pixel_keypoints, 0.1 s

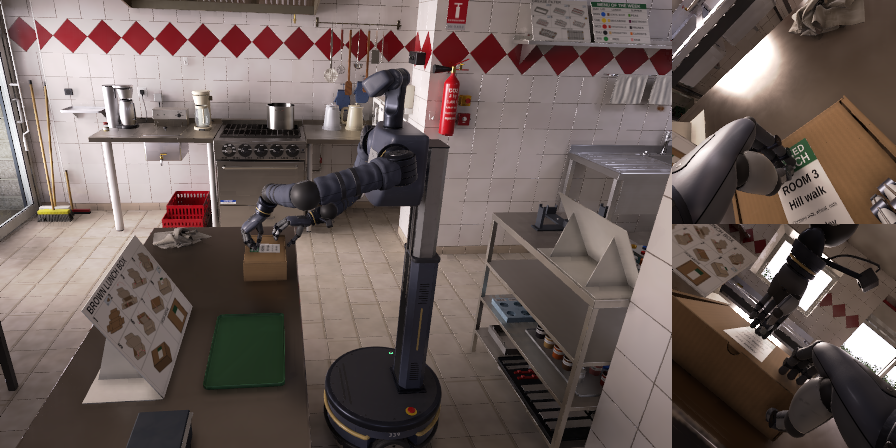R -214 67 1910, -57 81 13, -75 -45 -48, 48, tips 15 16 124, 21 79 125, 4 79 124, -12 78 121, -27 80 109. L -306 79 1808, 17 90 39, 98 -21 6, 0, tips 14 -42 123, 22 -51 125, 4 -51 125, -13 -51 122, -28 -53 110. Base. Camera 1740, 3 -92 -38

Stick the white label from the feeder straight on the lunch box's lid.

R462488501452529499441521503t500500500i500500500m500498501r500500500l500501500 L412488501422529500417531500t501498499i500501500m500500500r500500500l500500500 B500500500
